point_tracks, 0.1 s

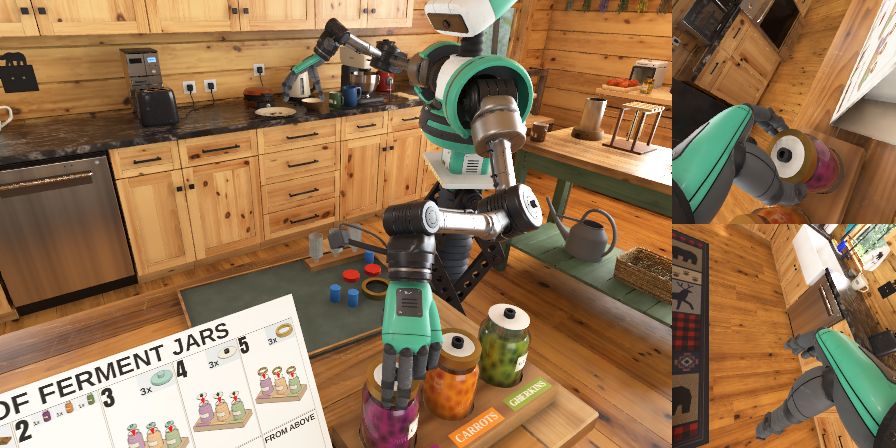R -102 -407 1392, -1 89 46, -100 -3 4, 96, tips 15 -12 123, 21 106 124, 4 106 125, -13 107 122, -28 104 102. L 81 214 608, -1 89 46, 8 -45 89, 69, tips 15 -4 124, 24 -88 125, 7 -88 125, -10 -40 66, -22 -40 59. Base. Camera 1547, 1 -89 -46
0: (302.3, 56.8, 1.337)
1: (321.4, 96.8, 1.390)
2: (285.4, 96.3, 1.394)
3: (0.015, -0.012, 0.123)
4: (0.021, 0.106, 0.124)
5: (0.004, 0.106, 0.125)
6: (-0.013, 0.107, 0.122)
7: (-0.028, 0.104, 0.102)
10: (398.9, 306.7, 0.554)
11: (391.3, 352.4, 0.648)
12: (393.5, 400.9, 0.569)
13: (0.015, -0.004, 0.124)
14: (0.024, -0.088, 0.125)
15: (0.007, -0.088, 0.125)
16: (-0.010, -0.040, 0.066)
17: (-0.022, -0.040, 0.059)
base: (0.000, 0.000, 0.000)

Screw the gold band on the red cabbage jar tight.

0: (302.3, 56.8, 1.337)
1: (321.3, 96.8, 1.390)
2: (285.4, 96.3, 1.395)
10: (398.6, 307.1, 0.555)
11: (391.3, 357.0, 0.641)
12: (393.0, 395.8, 0.578)
13: (0.017, -0.043, 0.118)
14: (0.022, -0.071, 0.124)
15: (0.006, -0.071, 0.122)
16: (-0.010, -0.040, 0.063)
17: (-0.021, -0.040, 0.057)
